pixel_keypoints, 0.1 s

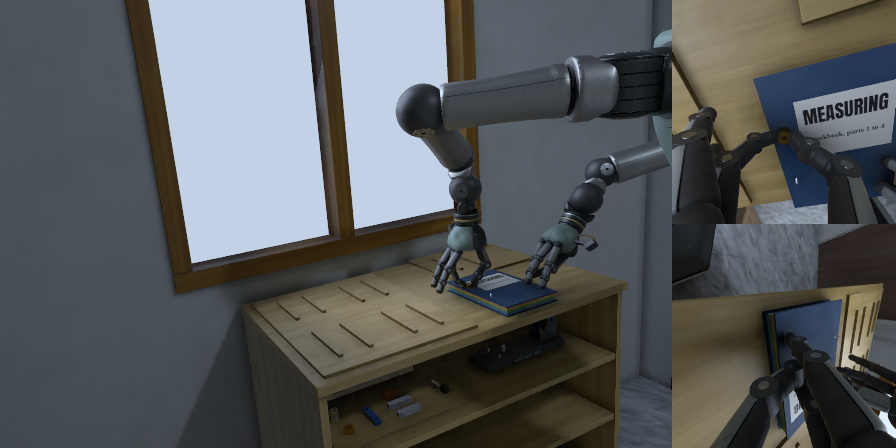R 499 136 1265, -52 85 -10, -73 -51 -45, 0, tips 0 26 136, 23 9 156, 0 34 156, -23 9 156. L 330 142 1289, 9 97 21, 99 -12 11, 10, tips 0 14 143, 23 -81 144, 0 -13 146, -23 -82 144. Base. Camera 495, -10 -97 -22

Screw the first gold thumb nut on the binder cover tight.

R725524501705590502701585502t500506495i500486496m500488498r500492497 L629514501634584498627584504t500476486i500501500m500539475r500501500 B500500500
